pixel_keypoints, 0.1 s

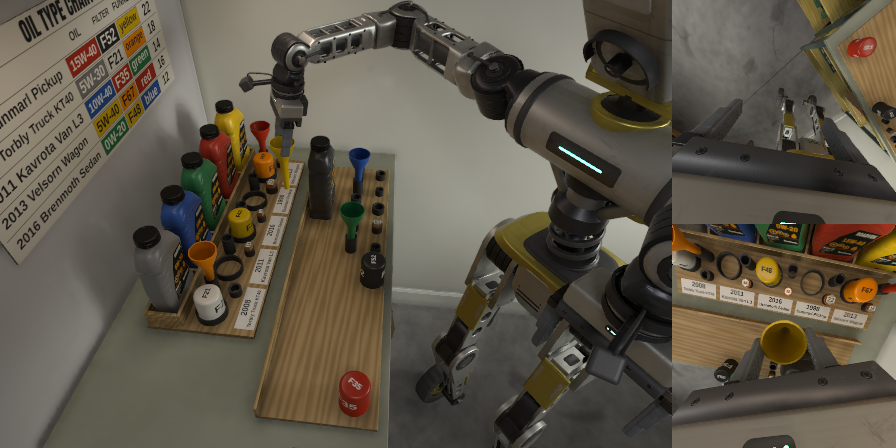R -123 -184 1002, -16 75 64, -29 -66 70, 56. L 277 169 485, 0 72 69, -50 -60 62, 110. Base. Camera 812, 0 -72 -69

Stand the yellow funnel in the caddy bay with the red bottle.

R435298532431381535431357530 L798633500 B500500500
